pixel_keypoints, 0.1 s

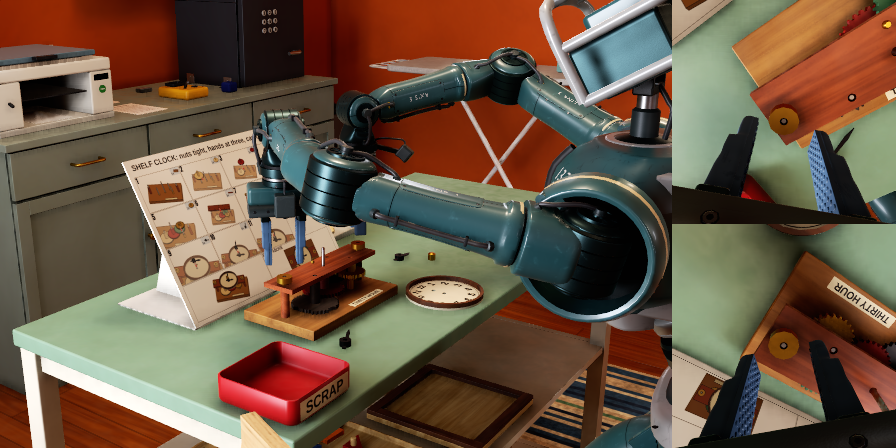R 40 1 1581, 1 95 30, 15 30 -94, 39. L -84 52 1420, 0 95 30, 99 -5 14, 39. Base. Camera 604, 0 -95 -30

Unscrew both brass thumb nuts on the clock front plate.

R521411502518500502524514502 L446448502466554502429556502 B500500500
